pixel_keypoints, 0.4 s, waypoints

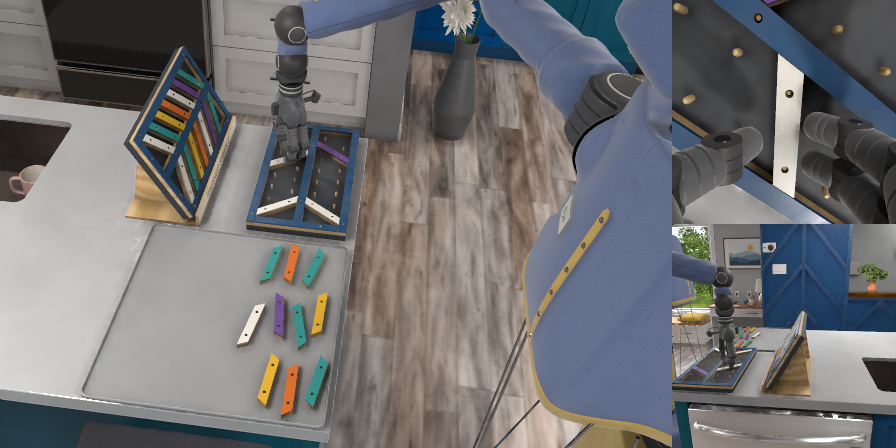R -125 -196 1935, -7 74 67, 47 62 -63, 28, tips 0 -27 177, 15 23 178, -15 24 179. Base. Camera 2149, 6 -74 -67

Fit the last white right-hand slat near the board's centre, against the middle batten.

R449325507445375506452387508t500502500i500500500m500500500 B500500500
